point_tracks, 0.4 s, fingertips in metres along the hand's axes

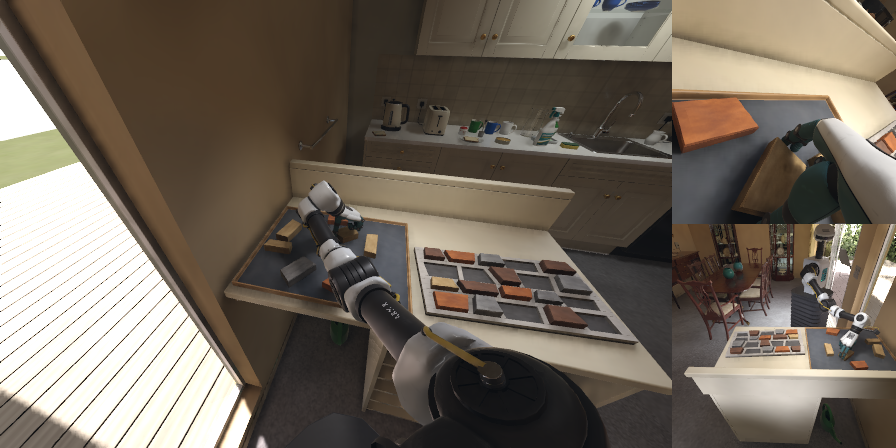R 40 27 862, -2 79 61, 86 -30 42, 90, tips 15 -6 125, 24 99 126, 6 100 126, -10 40 66, -21 39 60. Base. Head -38 36. Camera 1463, 2 -79 -61
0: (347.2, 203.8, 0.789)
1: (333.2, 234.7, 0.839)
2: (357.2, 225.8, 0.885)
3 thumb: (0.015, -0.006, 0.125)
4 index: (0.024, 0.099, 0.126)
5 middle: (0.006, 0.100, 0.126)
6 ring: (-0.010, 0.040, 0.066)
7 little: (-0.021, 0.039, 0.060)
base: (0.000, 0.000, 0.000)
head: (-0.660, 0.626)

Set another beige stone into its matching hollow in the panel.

0: (347.3, 203.7, 0.789)
1: (336.0, 233.6, 0.844)
2: (354.7, 226.7, 0.880)
3 thumb: (0.016, 0.017, 0.124)
4 index: (0.023, 0.084, 0.125)
5 middle: (0.006, 0.084, 0.125)
6 ring: (-0.010, 0.040, 0.065)
7 little: (-0.021, 0.039, 0.059)
head: (-0.658, 0.626)
